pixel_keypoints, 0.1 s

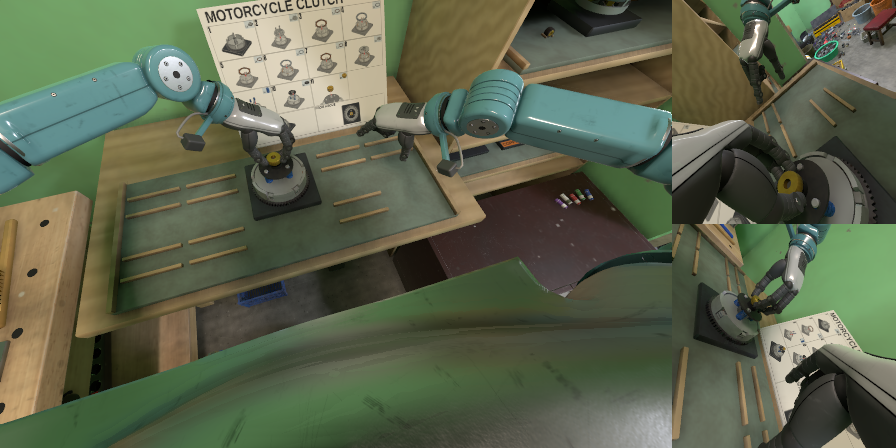R 98 -171 546, -10 17 98, -87 -49 0, 64, tips 15 -7 124, 15 100 125, 7 44 74. L -134 -140 539, -1 47 88, -92 34 -19, 22, tips 16 -29 124, 23 -66 124, 6 -67 124. Base. Camera 531, 0 -46 -89

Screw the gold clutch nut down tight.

R564329501563395501527364501t500500500i500500500m500500499 L421326502430398509443399494t498492498i500503499m500504499 B500500500
